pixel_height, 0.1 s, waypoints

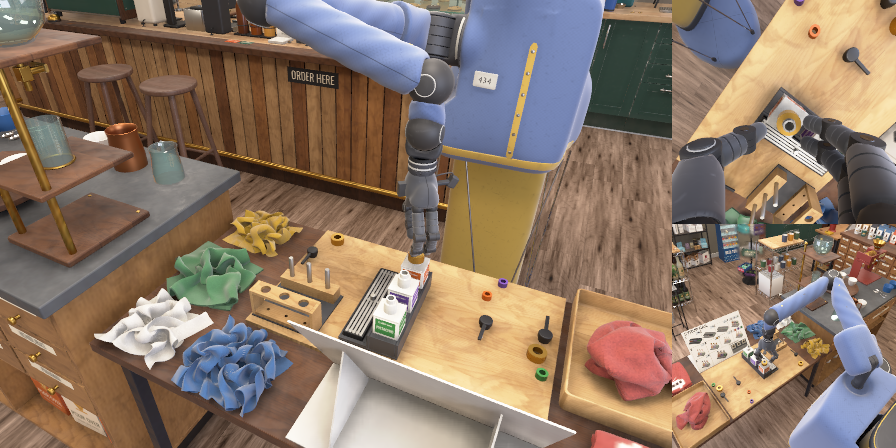R 178 634 874, 1 100 -2, 15 -2 -99, 46, tips 0 -34 177, 15 34 178, -15 34 178. Base. Camera 803, -1 56 83, 100 1 0

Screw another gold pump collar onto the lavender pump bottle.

R406226189500468501501t500499499i500499500m500500500 B500500500
